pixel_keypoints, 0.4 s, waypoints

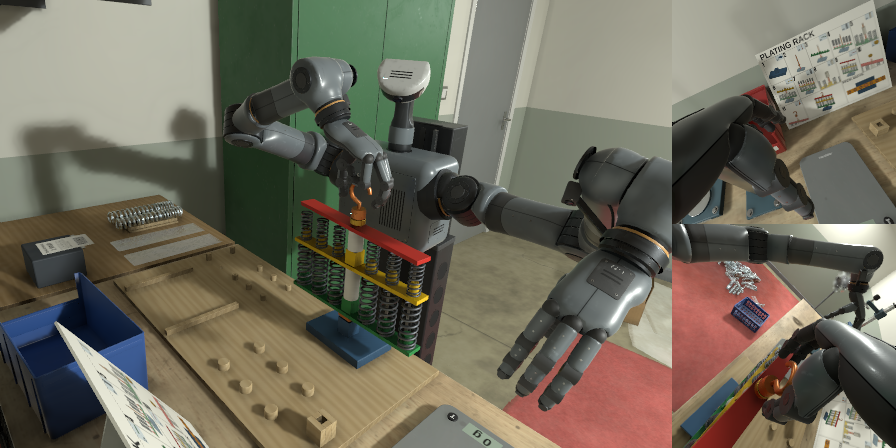R 46 -54 809, -6 93 37, 81 26 -52, 60, tips 17 9 123, 27 85 125, 6 85 124, -13 40 67. L 232 148 510, -26 82 52, 66 -24 71, 96, tips 17 13 122, 29 -106 123, 6 -107 125, -18 -107 121. Camera 1486, 6 -92 -38

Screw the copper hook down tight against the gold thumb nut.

R529360501512447517536468484t500500500i500501500m500500500r500500500 L755570501
